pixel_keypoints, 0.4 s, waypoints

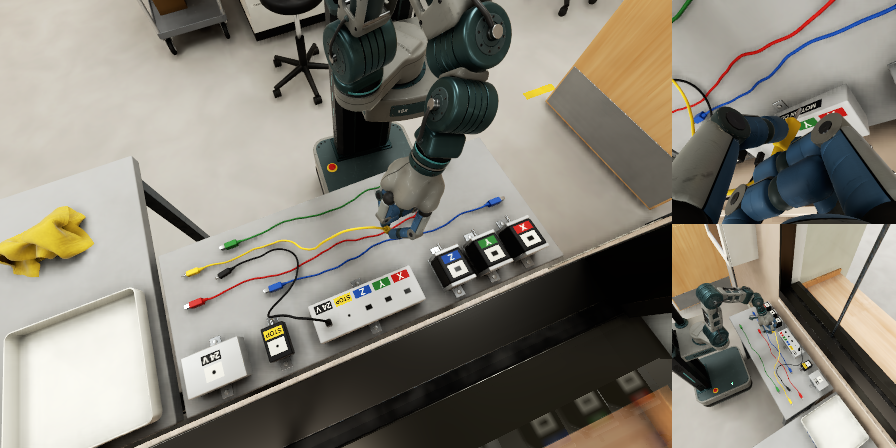R 105 1 615, -23 61 76, 51 74 -43, 7, tips 0 -8 156, -17 0 122, 0 18 157, 23 0 94. Base. Camera 717, -4 -38 -92

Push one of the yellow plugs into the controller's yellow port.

R564519489522575444529588449t500517490i492500486m500478487r501500504 B500500500
